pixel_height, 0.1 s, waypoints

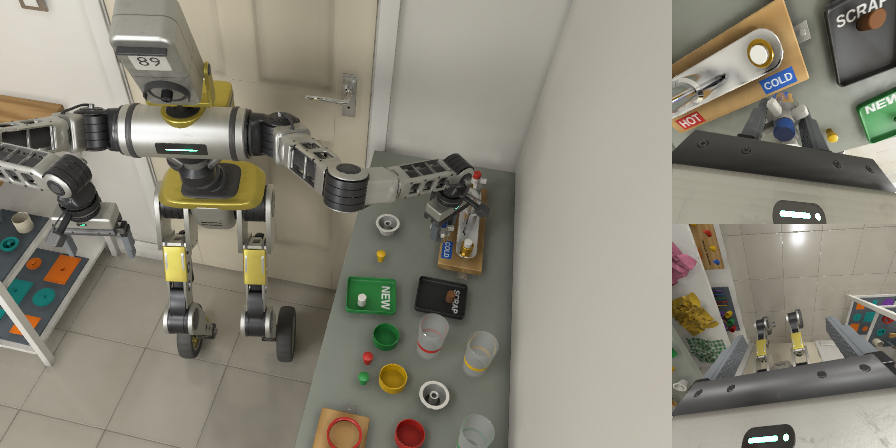R -459 932 743, 0 100 0, -100 0 3, 110. L 283 1103 952, 0 100 0, -76 0 -65, 41. Camera 1190, 1 75 66, 100 -2 0

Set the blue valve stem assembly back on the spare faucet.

R101249258500501500500 L469232099500497499460
